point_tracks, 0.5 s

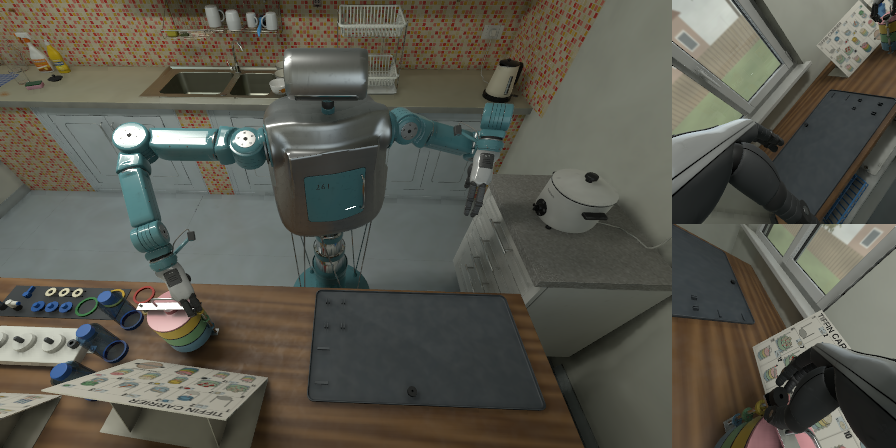R -401 222 854, 2 67 75, 51 63 -58, 31, tips 15 24 124, 22 70 126, 4 70 125. L 378 -75 860, 1 67 74, 24 -72 65, 96, tips 15 12 123, 21 -106 124, 4 -106 125. Base. Camera 991, 0 -67 -74
0: (176.5, 279.0, 0.765)
1: (191.6, 294.4, 0.869)
2: (196.0, 308.5, 0.839)
3: (0.015, 0.024, 0.124)
4: (0.022, 0.070, 0.126)
5: (0.004, 0.070, 0.125)
10: (482.5, 162.5, 0.771)
11: (466.5, 183.9, 0.897)
12: (468.5, 211.0, 0.822)
13: (0.015, 0.012, 0.123)
14: (0.021, -0.106, 0.124)
15: (0.004, -0.106, 0.125)
base: (0.000, 0.000, 0.000)

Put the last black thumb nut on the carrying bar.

0: (177.4, 279.7, 0.723)
1: (192.8, 296.2, 0.826)
2: (198.2, 310.7, 0.797)
3: (0.015, 0.023, 0.124)
